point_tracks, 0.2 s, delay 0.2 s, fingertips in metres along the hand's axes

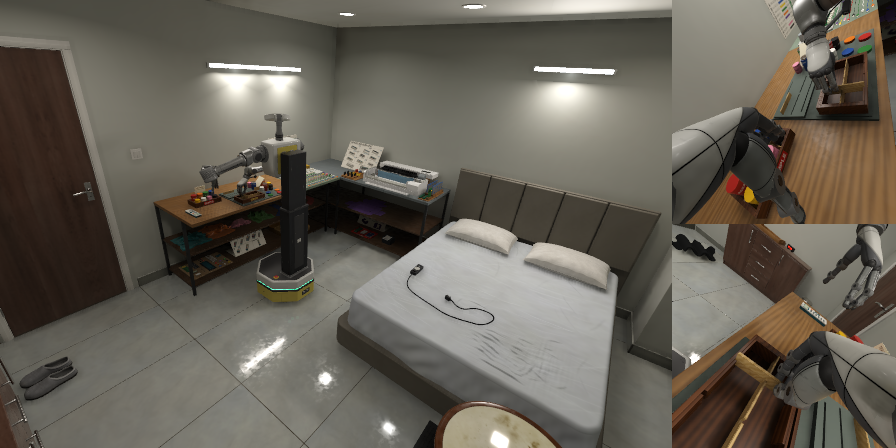R -875 -282 3049, -3 91 42, -58 32 -75, 0, tips 18 44 134, 25 60 134, 6 59 132, -11 43 72. L -1048 -299 2803, -5 90 43, 9 43 -90, 104, tips 9 10 133, 25 -112 135, 6 -113 135, -11 -113 131. Base. Camera 1179, 5 -90 -43
0: (241.1, 180.9, 2.999)
1: (243.1, 192.9, 3.056)
2: (241.4, 193.4, 3.041)
3 thumb: (0.018, 0.044, 0.134)
4 index: (0.025, 0.060, 0.134)
5 middle: (0.006, 0.059, 0.132)
6 ring: (-0.011, 0.043, 0.072)
10: (212.6, 175.2, 2.751)
11: (212.3, 191.0, 2.747)
12: (215.8, 186.2, 2.858)
13 thumb: (0.009, 0.010, 0.133)
14 index: (0.025, -0.112, 0.135)
15 middle: (0.006, -0.113, 0.135)
16 ring: (-0.011, -0.113, 0.131)
base: (0.000, 0.000, 0.000)

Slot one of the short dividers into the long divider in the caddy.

0: (241.2, 182.1, 3.004)
1: (243.1, 194.0, 3.062)
2: (241.4, 194.5, 3.047)
3 thumb: (0.021, 0.065, 0.125)
4 index: (0.023, 0.050, 0.130)
5 middle: (0.006, 0.050, 0.127)
6 ring: (-0.011, 0.044, 0.071)
10: (212.6, 175.2, 2.751)
11: (212.3, 191.0, 2.748)
12: (215.8, 186.2, 2.858)
15 middle: (0.007, -0.113, 0.135)
